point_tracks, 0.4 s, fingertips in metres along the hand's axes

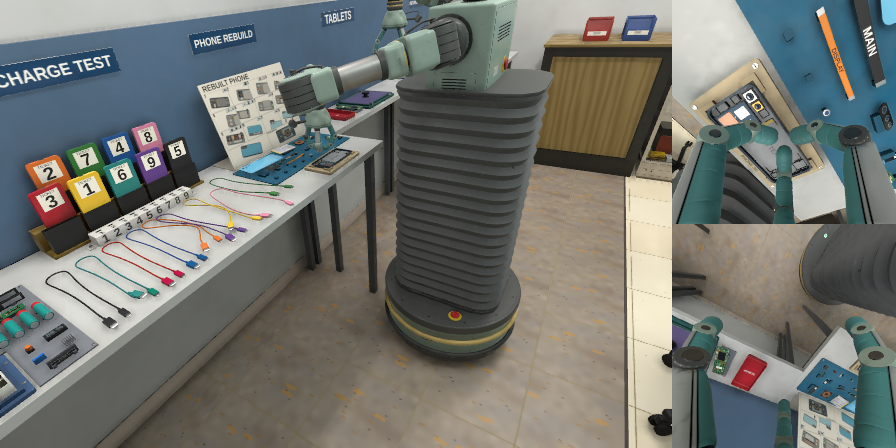R 233 -679 1444, 8 84 54, -54 49 -68, 142, tips 0 -82 147, 71 41 147, -71 41 147. L -53 -258 1278, 8 84 54, -83 -24 50, 15, tips 0 16 133, 14 -8 133, -14 -7 133. Base. Camera 1310, -8 -84 -54
0: (393.7, 17.7, 1.380)
1: (402.0, 48.9, 1.500)
2: (384.4, 55.8, 1.389)
3 thumb: (0.000, -0.082, 0.147)
4 index: (0.071, 0.041, 0.147)
5 middle: (-0.071, 0.041, 0.147)
10: (316.3, 115.7, 1.214)
11: (316.0, 149.0, 1.287)
12: (324.1, 150.4, 1.269)
13 thumb: (0.000, 0.016, 0.133)
14 index: (0.014, -0.008, 0.133)
15 middle: (-0.014, -0.007, 0.133)
base: (0.000, 0.000, 0.000)

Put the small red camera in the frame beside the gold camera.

0: (393.8, 17.8, 1.380)
1: (402.1, 48.9, 1.500)
2: (384.5, 55.9, 1.390)
10: (323.8, 107.4, 1.289)
11: (323.2, 139.4, 1.363)
12: (330.9, 140.6, 1.345)
15 middle: (-0.013, -0.008, 0.133)
